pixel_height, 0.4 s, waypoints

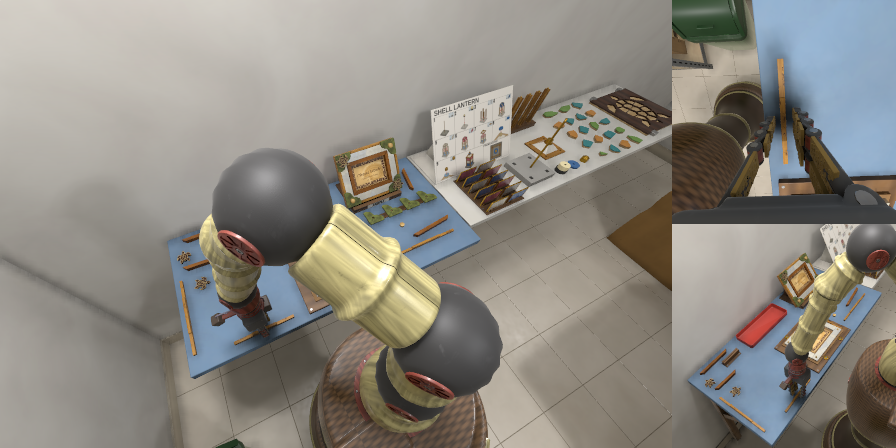R -211 867 249, 0 100 0, -44 0 90, 28. Base. Camera 899, 0 81 58, 100 0 0

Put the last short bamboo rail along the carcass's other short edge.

R263326027500499500472 B500500500
